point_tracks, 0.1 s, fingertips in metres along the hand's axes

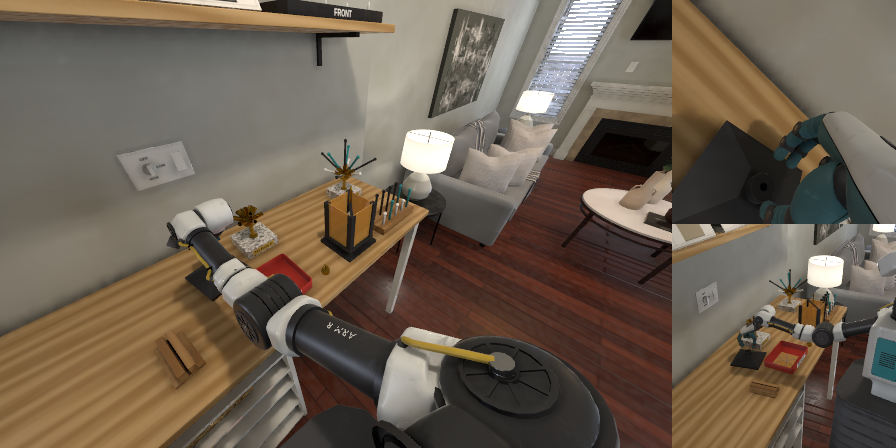R -400 101 726, -1 78 62, -83 -35 43, 42, tips 15 18 124, 24 75 125, 6 75 125, -10 40 66, -21 39 60. Base. Head -37 38. Camera 625, 1 -78 -62
0: (195.8, 225.4, 0.651)
1: (215.7, 258.5, 0.712)
2: (204.3, 250.5, 0.739)
3 thumb: (0.015, 0.018, 0.124)
4 index: (0.024, 0.075, 0.125)
5 middle: (0.006, 0.075, 0.125)
6 ring: (-0.010, 0.040, 0.066)
7 little: (-0.021, 0.039, 0.060)
base: (0.000, 0.000, 0.000)
head: (-0.650, 0.664)

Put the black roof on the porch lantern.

0: (198.2, 231.2, 0.663)
1: (217.6, 263.3, 0.724)
2: (206.2, 255.2, 0.751)
4 index: (0.024, 0.076, 0.125)
